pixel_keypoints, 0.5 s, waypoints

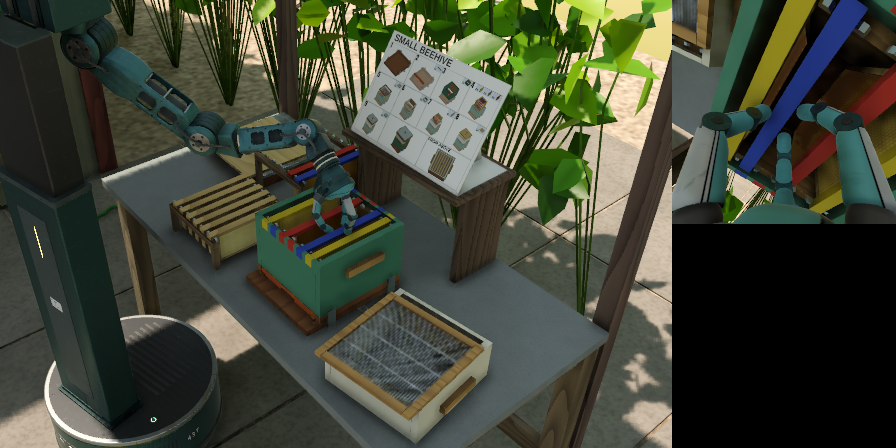R 11 5 1899, 14 88 46, -62 -28 73, 36, tips 0 -26 153, 23 13 153, -23 13 153. Base. Camera 1360, 1 -80 -61

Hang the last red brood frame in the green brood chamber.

R491395519504464520492457517t500501500i501500500m500500500 B500500500
